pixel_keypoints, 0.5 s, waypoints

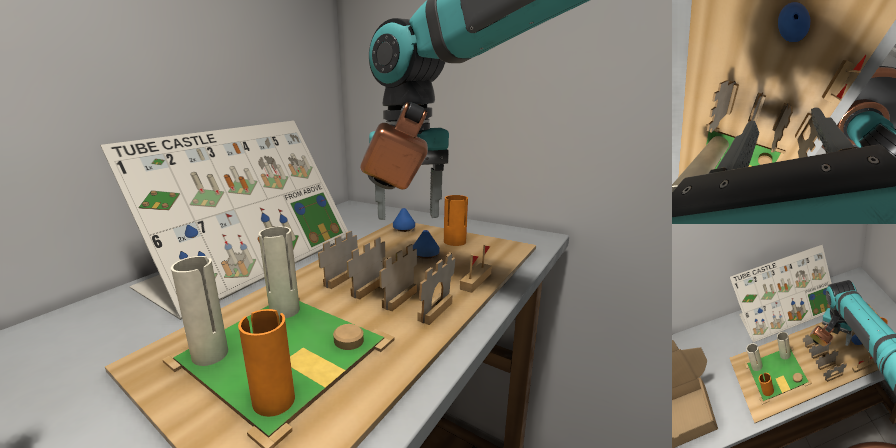R 112 -22 594, 6 95 31, 99 -3 -10, 70. Camera 313, -7 -95 -32

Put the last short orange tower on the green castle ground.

R622345752597440734643436744
